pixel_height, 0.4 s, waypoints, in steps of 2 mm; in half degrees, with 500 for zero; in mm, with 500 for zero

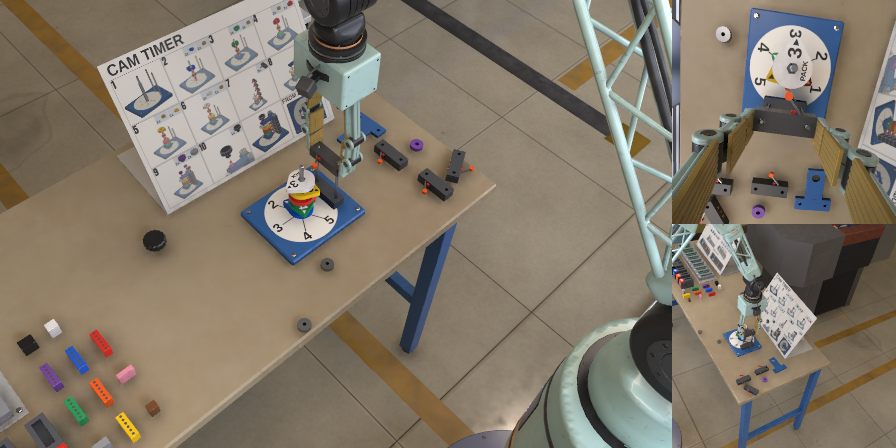R 36 922 848, 0 100 0, -68 1 73, 73. Camera 1860, 4 80 59, 100 -5 0

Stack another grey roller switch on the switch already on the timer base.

R329173437500500500490
